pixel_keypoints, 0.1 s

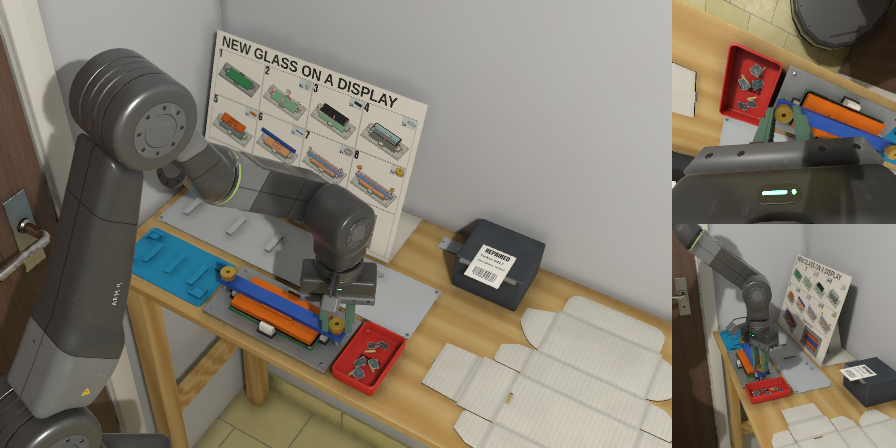R 2 155 1274, -2 72 69, -100 -6 3, 25. Camera 1051, 2 -72 -69

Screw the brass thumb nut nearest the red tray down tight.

R502568500508653496491639505
